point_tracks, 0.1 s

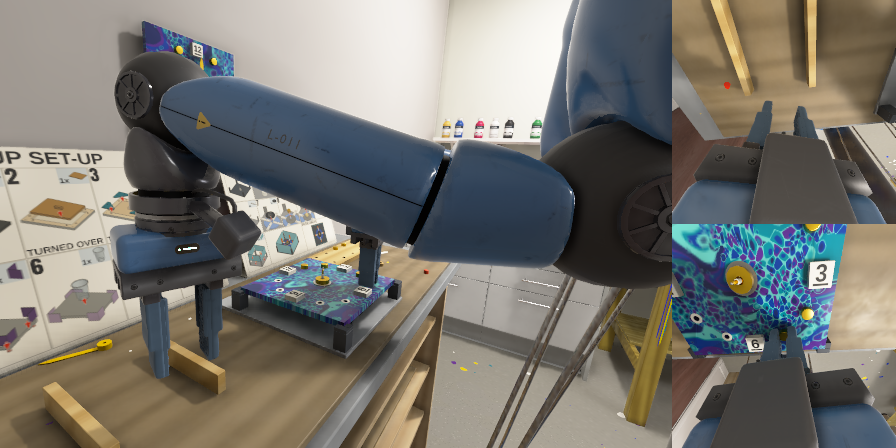R 60 99 583, -6 98 21, 39 -17 90, 12. L -145 121 302, -5 98 21, 76 -10 64, 34. Base. Camera 1136, 5 -98 -21
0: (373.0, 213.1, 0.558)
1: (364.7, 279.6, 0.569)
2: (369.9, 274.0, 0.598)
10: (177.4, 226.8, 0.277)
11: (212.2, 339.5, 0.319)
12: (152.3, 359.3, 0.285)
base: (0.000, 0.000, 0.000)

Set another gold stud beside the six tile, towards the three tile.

0: (372.3, 213.4, 0.559)
1: (363.3, 281.3, 0.563)
2: (370.9, 273.1, 0.605)
10: (175.3, 226.9, 0.278)
11: (210.5, 339.2, 0.320)
12: (150.6, 359.0, 0.286)
